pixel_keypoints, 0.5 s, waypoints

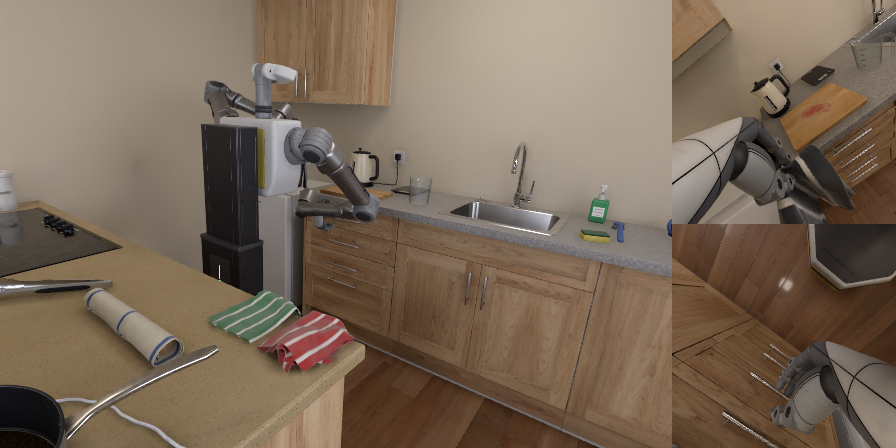R -18 -14 2065, 59 0 81, -17 98 11, 22, tips 15 32 135, 25 69 135, 6 70 135, -11 70 131. L -190 -382 2115, -4 96 28, -61 20 -76, 0, tips 17 -42 133, 25 -57 135, 6 -57 135, -11 -52 132. Base. Camera 1400, 4 -96 -28

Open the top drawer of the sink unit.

R482494505497487505495502506t499497500i500503500m500504500r500504500 L464357500462392500465391500t501489496i498507497m500504498r500500500 B500500500
